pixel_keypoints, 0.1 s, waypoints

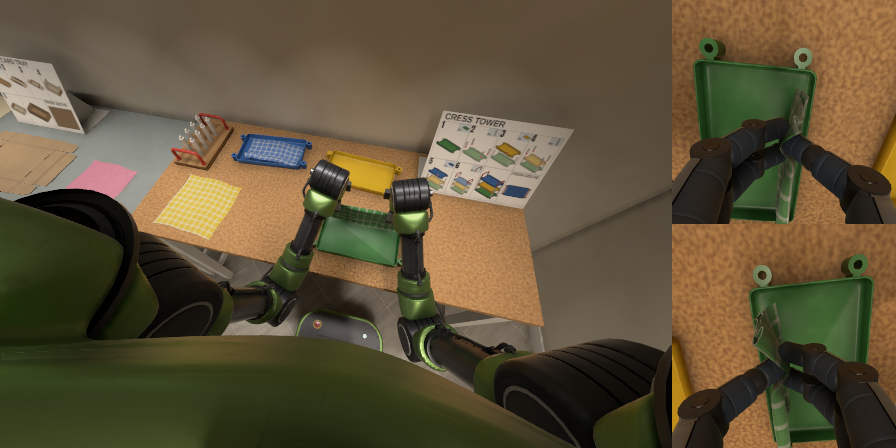R 180 -23 727, 0 46 89, -24 86 -44, 0, tips 0 -7 144, 12 5 146, -12 4 147. L 2 -61 747, 0 46 89, 23 -87 44, 0, tips 0 8 144, 12 -4 147, -12 -4 146. Base. Camera 775, 0 -46 -89

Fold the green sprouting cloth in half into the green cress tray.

R564455497555480501554492495t500531479i500474485m500474484 L500436497500465498499473498t500470480i500526485m500526484 B500500500
